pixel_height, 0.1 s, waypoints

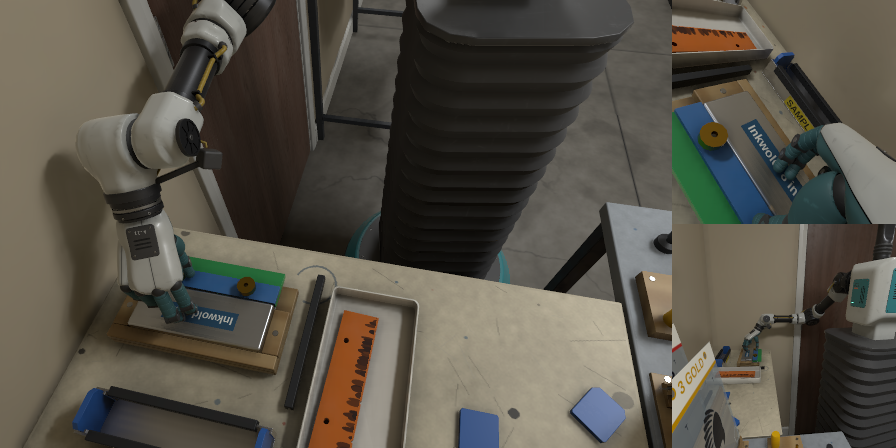R -230 557 269, 0 100 0, 23 1 -97, 44, tips 22 14 125, 24 72 125, 7 73 125, -10 40 66, -21 39 60. Base. Camera 610, -2 82 57, 100 2 0

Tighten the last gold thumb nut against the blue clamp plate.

R160291052500495500487t494512498r500500499l500500500 B500500500
